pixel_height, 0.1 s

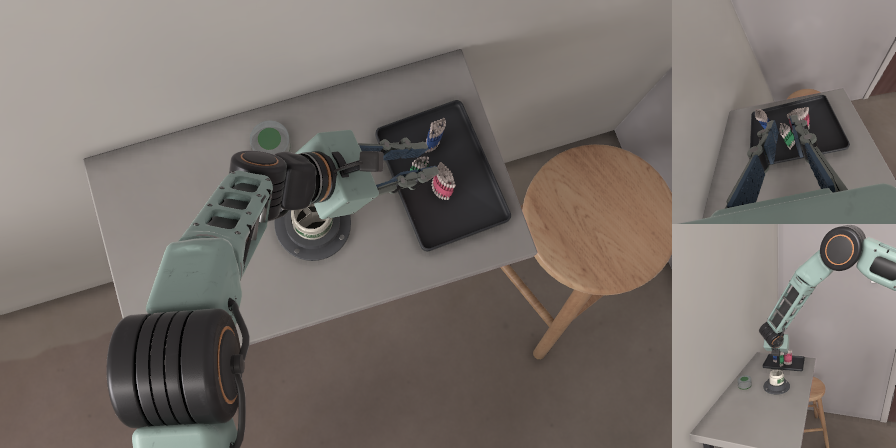R 109 1137 365, 73 61 30, 38 0 -93, 25. Camera 1226, 0 97 24, 100 0 0

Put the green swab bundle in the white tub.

R416162089500500500491
